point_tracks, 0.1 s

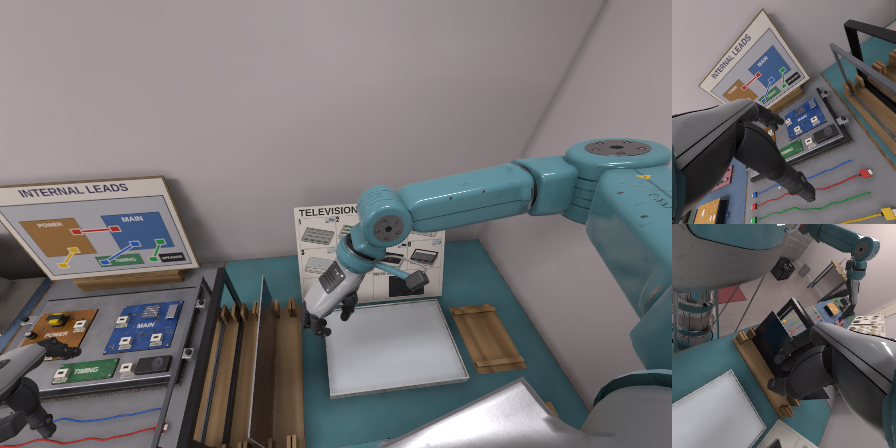R -2 171 490, 10 68 73, -89 39 -25, 24, tips 15 28 125, 24 67 126, 6 67 125. L -448 266 449, 0 71 70, 35 66 -67, 96, tips 15 12 123, 21 -106 124, 4 -106 125. Base. Head -20 45. Camera 751, 0 -71 -70
0: (325.5, 284.5, 0.403)
1: (344.5, 313.6, 0.496)
2: (322.5, 325.4, 0.485)
3: (0.015, 0.028, 0.125)
4: (0.024, 0.067, 0.126)
5: (0.006, 0.067, 0.125)
10: (-4.9, 359.8, 0.365)
11: (46.4, 427.8, 0.410)
12: (69.4, 351.9, 0.488)
13: (0.015, 0.012, 0.123)
14: (0.021, -0.106, 0.124)
15: (0.004, -0.106, 0.125)
base: (0.000, 0.000, 0.000)
head: (-0.352, 0.781)

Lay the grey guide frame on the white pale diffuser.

0: (278.9, 286.4, 0.401)
1: (307.4, 316.1, 0.492)
2: (283.8, 326.1, 0.484)
5: (0.006, 0.067, 0.126)
10: (-5.1, 359.8, 0.364)
11: (46.4, 427.8, 0.410)
12: (69.4, 351.8, 0.487)
